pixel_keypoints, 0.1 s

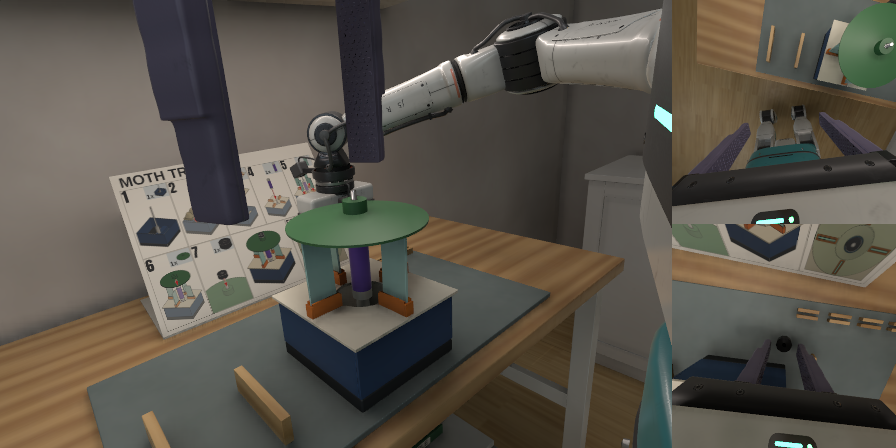R 15 100 712, 10 95 31, 78 -27 56, 48. L -15 -34 228, 10 95 31, 52 -31 80, 128. Camera 364, -10 -95 -30

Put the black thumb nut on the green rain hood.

R502500509494605509522585508 L443093501
